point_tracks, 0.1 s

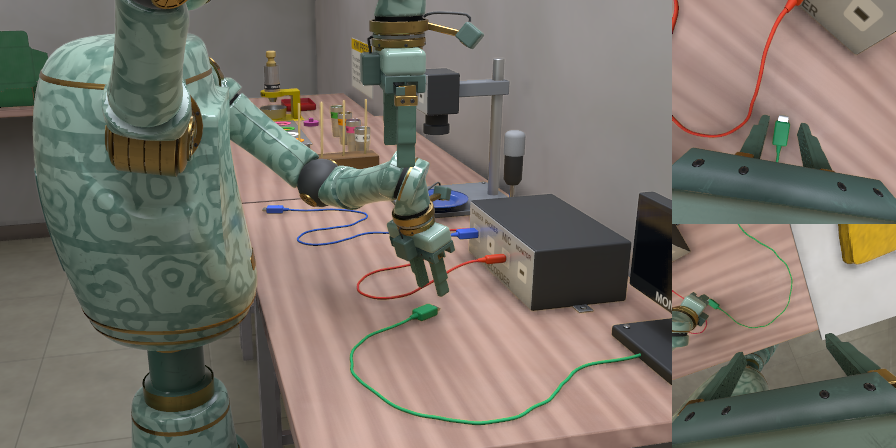R 77 -97 976, 2 95 32, 7 32 -95, 110. L 165 102 1358, 27 84 47, 58 25 -78, 40. Base. Camera 591, -2 -95 -32
0: (397.8, 45.6, 0.938)
1: (390.6, 133.5, 1.037)
2: (405.4, 157.0, 0.914)
10: (415.6, 223.9, 1.302)
11: (443.1, 287.9, 1.335)
12: (419.5, 277.1, 1.382)
base: (0.000, 0.000, 0.000)

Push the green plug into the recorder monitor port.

0: (397.7, 45.5, 0.938)
1: (390.7, 133.4, 1.038)
2: (405.5, 156.8, 0.915)
10: (407.3, 231.2, 1.287)
11: (435.9, 295.5, 1.321)
12: (409.7, 284.3, 1.369)
